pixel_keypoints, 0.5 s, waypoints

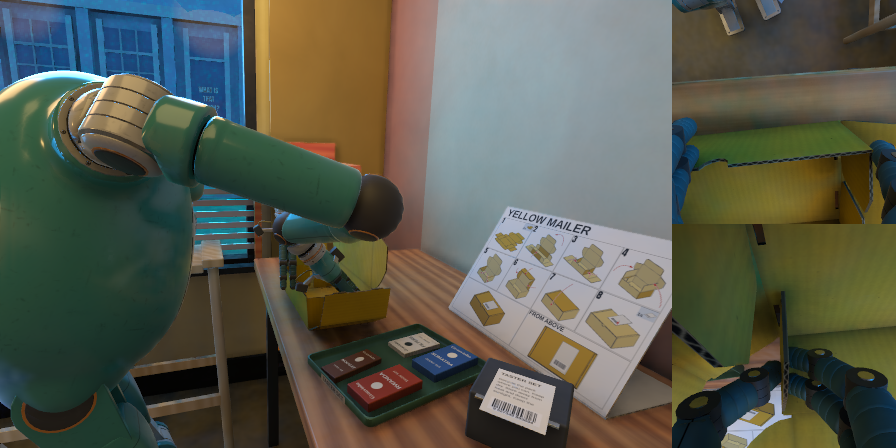R 49 175 875, 63 71 32, -26 -20 95, 0, tips 0 -8 145, 12 7 146, -12 6 147. L -128 128 980, -3 98 20, -18 -20 96, 126, tips 0 75 145, 12 -74 146, -12 -75 147. Base. Camera 401, 3 -98 -20

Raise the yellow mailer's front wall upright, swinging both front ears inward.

R487558502520613501518608501t500527483i500480489m500478487 L452505505452559504454587505t500499500i500500500m500500500 B500500500
